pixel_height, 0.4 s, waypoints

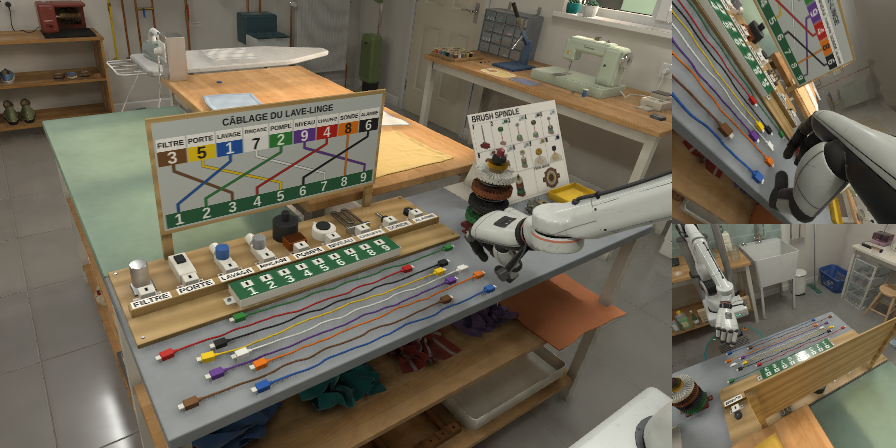R 401 647 937, 29 89 34, -54 -15 83, 12, tips 24 43 154, 25 90 157, 9 62 105, -14 57 94, -30 55 85. Base. Camera 727, 3 51 86, 100 -6 0

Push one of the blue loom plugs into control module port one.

R490279033500501500499t500500500i500500501m500500500r500500500l500500500 B500500500
